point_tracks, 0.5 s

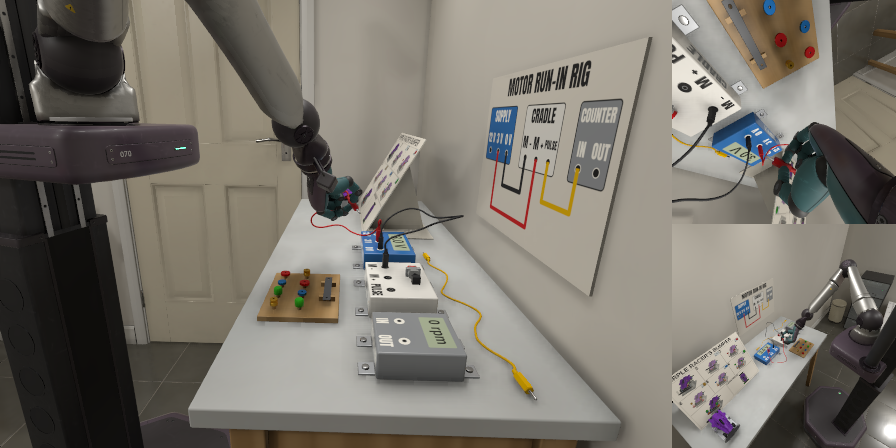R 39 -41 756, 77 15 63, -53 69 49, 0, tips 17 36 105, 19 55 107, 7 44 63, -10 43 56, -22 41 51. Base. Camera 315, 1 -96 -28
0: (306.8, 191.3, 0.681)
1: (356.8, 199.5, 0.751)
2: (351.3, 206.4, 0.761)
3: (0.017, 0.036, 0.105)
4: (0.019, 0.055, 0.107)
5: (0.007, 0.044, 0.063)
6: (-0.010, 0.043, 0.056)
7: (-0.022, 0.041, 0.051)
base: (0.000, 0.000, 0.000)

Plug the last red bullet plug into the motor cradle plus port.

0: (315.2, 198.2, 0.625)
1: (379.5, 209.6, 0.659)
2: (374.2, 210.8, 0.677)
3: (0.020, 0.053, 0.095)
4: (0.023, 0.039, 0.096)
5: (0.007, 0.045, 0.063)
6: (-0.010, 0.042, 0.056)
7: (-0.021, 0.041, 0.051)
